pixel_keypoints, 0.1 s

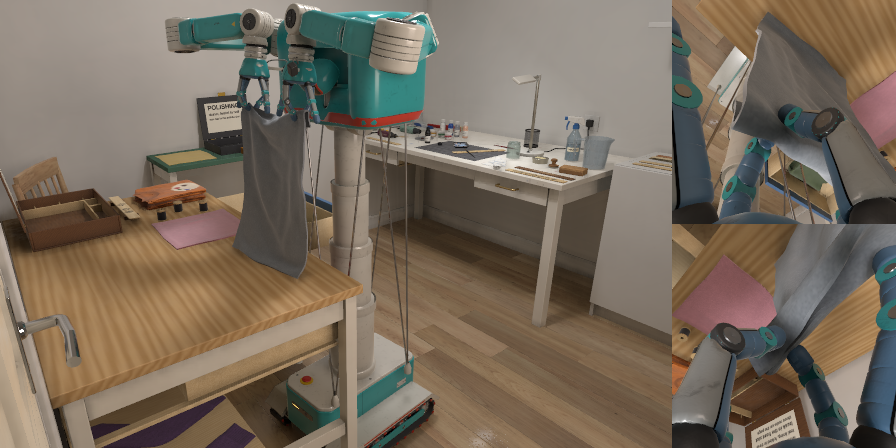R -227 -318 1364, -10 96 26, -78 9 -62, 7, tips 0 -8 121, 75 0 122, 0 12 121, -76 0 122. L -95 -257 1196, -10 95 28, -78 10 -62, 2, tips 0 4 123, 83 0 119, 0 -11 123, -75 0 122. Base. Camera 1383, -2 -94 -35

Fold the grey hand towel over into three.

R422236500422305498415304502t500510494i501500500m500484490r500500500 L467237500460315501464316497t500485490i502500498m500520487r499500500 B500500500
